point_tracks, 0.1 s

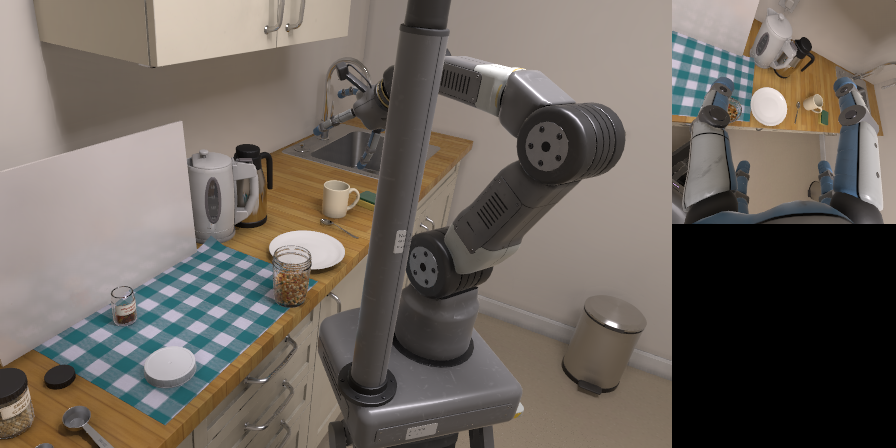R 30 -182 971, -45 26 85, 86 -14 50, 126, tips 0 -73 123, 72 0 123, 0 72 123, -72 0 123. Camera 698, 9 -88 -46
0: (384.6, 98.4, 0.868)
1: (317.5, 129.6, 0.935)
2: (382.0, 126.0, 1.007)
3: (0.000, -0.073, 0.123)
4: (0.072, 0.000, 0.123)
5: (0.000, 0.072, 0.123)
6: (-0.072, 0.000, 0.123)

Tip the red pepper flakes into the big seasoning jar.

0: (369.8, 104.5, 0.873)
1: (303.2, 141.4, 0.927)
2: (363.3, 131.9, 1.012)
